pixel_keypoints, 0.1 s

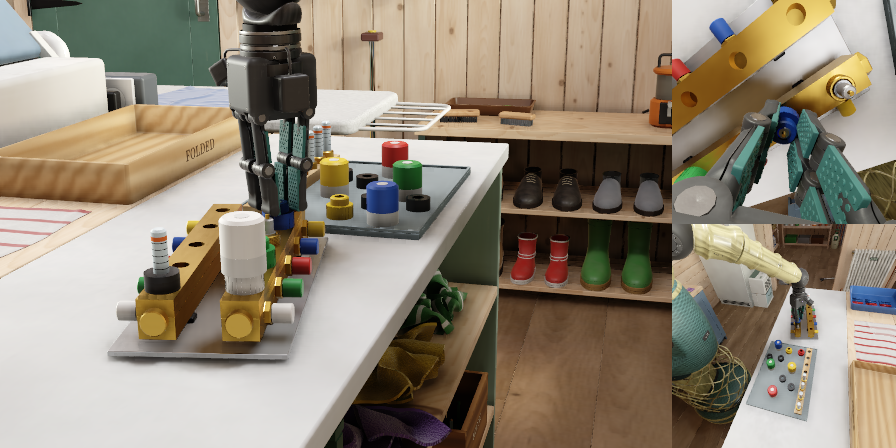R -63 -34 1034, 3 96 28, 84 -17 51, 19. Camera 350, -2 -96 -28

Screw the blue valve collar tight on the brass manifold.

R434284501418456498458446503
